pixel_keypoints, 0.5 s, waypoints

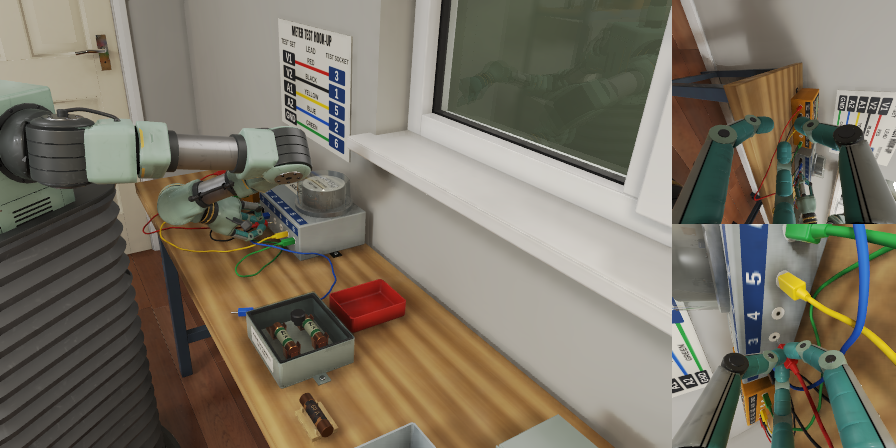R -188 -3 1312, 61 16 77, -64 68 37, 3, tips 0 -5 143, 12 1 146, -12 4 146. L -656 -207 1558, 82 20 54, 15 -98 14, 28, tips 0 22 146, 19 -11 146, -19 -11 147. Base. Camera 1397, 0 -89 -45

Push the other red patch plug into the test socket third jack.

R390482505431489505424501507t500512493i476491484m523489485 L229374500276382499272402500t500499500i500500500m500500500 B500500500
